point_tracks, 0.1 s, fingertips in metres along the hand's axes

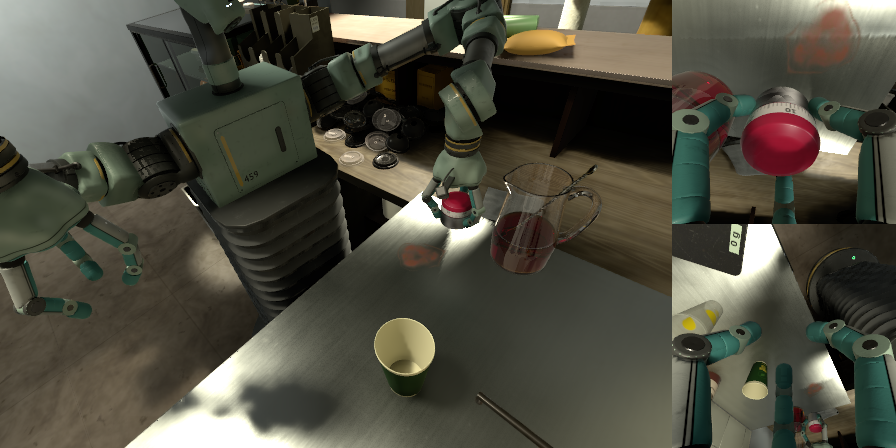R -278 70 402, 16 72 68, 22 -69 68, 47, tips 0 -32 147, 27 16 146, -27 16 146. L 248 -27 715, 15 72 68, -99 7 14, 56, tips 0 33 146, 32 -19 146, -33 -19 146. Camera 1519, -15 -72 -68
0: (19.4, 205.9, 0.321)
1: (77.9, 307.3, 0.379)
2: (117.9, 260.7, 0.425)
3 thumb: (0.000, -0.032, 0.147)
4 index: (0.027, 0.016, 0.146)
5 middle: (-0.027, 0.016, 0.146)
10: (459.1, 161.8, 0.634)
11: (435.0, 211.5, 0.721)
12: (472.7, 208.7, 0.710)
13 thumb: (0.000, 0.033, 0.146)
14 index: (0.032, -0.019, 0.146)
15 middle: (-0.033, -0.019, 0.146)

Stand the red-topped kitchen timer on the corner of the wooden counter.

0: (19.5, 205.8, 0.321)
1: (77.7, 307.5, 0.379)
2: (118.0, 260.5, 0.426)
10: (460.0, 154.9, 0.648)
11: (439.8, 204.5, 0.733)
12: (469.5, 201.5, 0.726)
13 thumb: (0.000, 0.022, 0.143)
14 index: (0.017, -0.010, 0.141)
15 middle: (-0.017, -0.010, 0.142)
